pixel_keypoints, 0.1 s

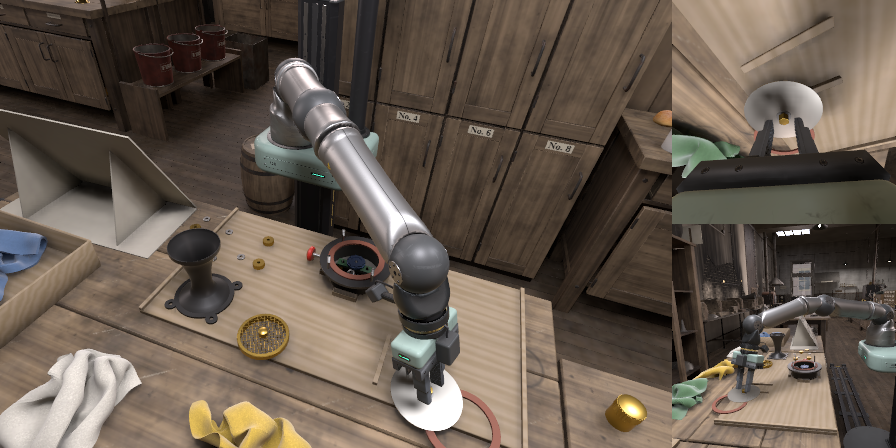R 146 250 614, 17 89 42, 65 -42 63, 30. Camera 610, 6 -78 -62

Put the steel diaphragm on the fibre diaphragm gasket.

R587653507585760506601728506
